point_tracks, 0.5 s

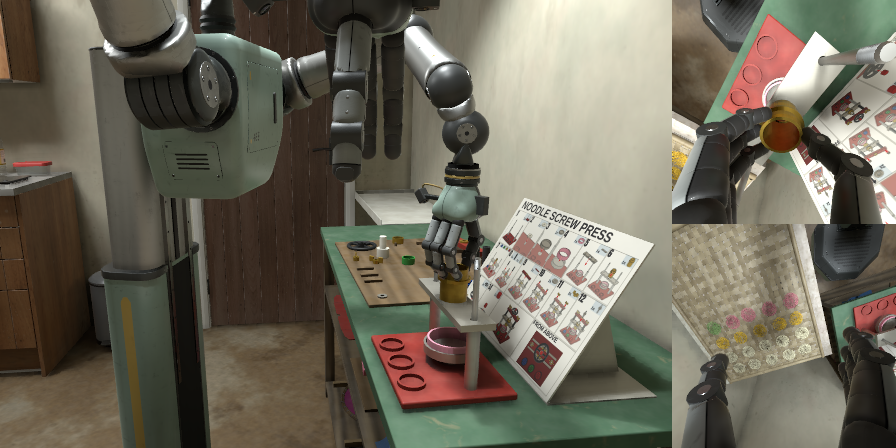R 18 -60 393, 1 97 22, 15 -22 96, 126, tips 0 -75 145, 23 74 147, 0 74 147, -23 74 147. L 213 74 891, -2 98 22, 79 -12 60, 42, tips 0 27 144, 23 -22 145, 0 -32 147, -23 -23 146. Base. Camera 469, -1 -98 -22
0: (359.3, -18.7, 0.367)
1: (346.2, 155.6, 0.323)
2: (367.0, 140.9, 0.464)
3: (0.000, -0.075, 0.145)
4: (0.023, 0.074, 0.147)
5: (0.000, 0.074, 0.147)
6: (-0.023, 0.074, 0.147)
10: (459.7, 198.2, 0.865)
11: (466.0, 261.9, 0.910)
12: (443.4, 267.8, 0.873)
13: (0.000, 0.027, 0.144)
14: (0.023, -0.022, 0.145)
15: (0.000, -0.032, 0.147)
16: (-0.023, -0.023, 0.146)
base: (0.000, 0.000, 0.000)

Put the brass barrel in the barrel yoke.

0: (359.5, -18.7, 0.367)
1: (346.4, 155.1, 0.324)
2: (367.1, 140.8, 0.464)
10: (458.6, 216.5, 0.872)
11: (462.4, 279.6, 0.913)
12: (445.3, 284.6, 0.885)
13: (0.000, 0.020, 0.142)
14: (0.023, -0.020, 0.145)
15: (0.000, -0.023, 0.145)
16: (-0.023, -0.021, 0.146)
